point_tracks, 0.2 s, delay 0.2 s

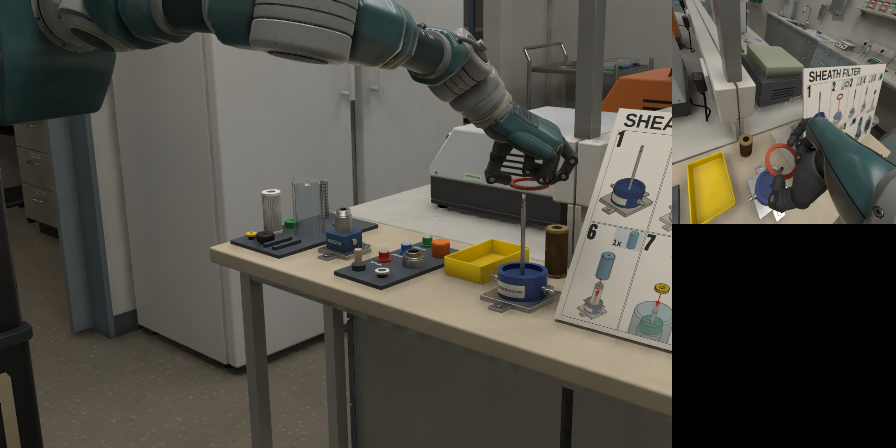R 266 -53 1234, 7 79 60, 99 -1 -10, 30, tips 16 16 108, 16 78 109, 6 45 64, -10 42 57, -22 41 52. Base. Camera 462, -4 -96 -27
0: (533.2, 108.5, 1.161)
1: (509.1, 184.6, 1.237)
2: (546.3, 184.0, 1.231)
3: (0.016, 0.016, 0.108)
4: (0.016, 0.078, 0.109)
5: (0.006, 0.045, 0.064)
6: (-0.010, 0.042, 0.057)
7: (-0.022, 0.041, 0.052)
base: (0.000, 0.000, 0.000)

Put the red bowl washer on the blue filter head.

0: (526.7, 139.2, 1.167)
1: (509.6, 213.0, 1.242)
2: (535.9, 212.4, 1.238)
3: (0.017, 0.020, 0.107)
4: (0.016, 0.075, 0.108)
5: (0.006, 0.045, 0.065)
7: (-0.022, 0.041, 0.053)
